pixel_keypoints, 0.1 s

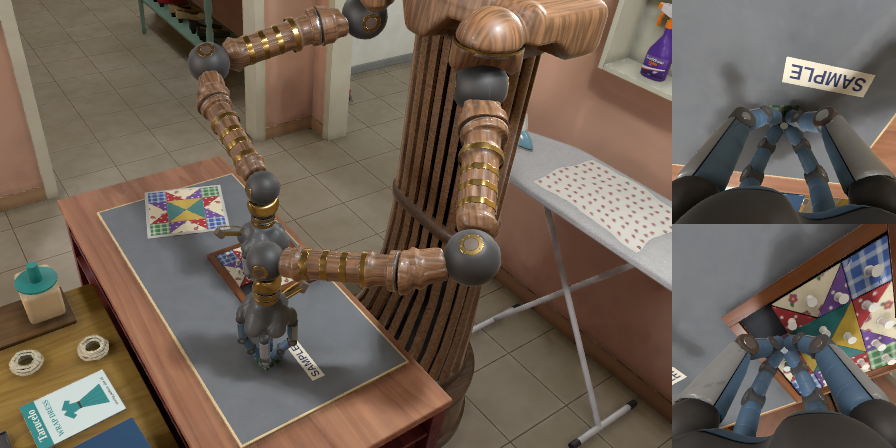R -189 138 1710, -6 79 61, 66 -43 62, 6, tips 0 -12 179, 13 0 179, -1 13 179, -13 0 179. L -159 299 1514, -5 79 61, 100 5 3, 13, tips 0 16 179, 17 0 179, 0 -16 179, -17 0 179. Base. Camera 2078, 6 -79 -61

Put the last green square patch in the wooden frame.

R427524500423581499432572501t500499500i501500500m500502500r498500500 L430636500436691500426690500t500495500i495500500m500505500r505500500
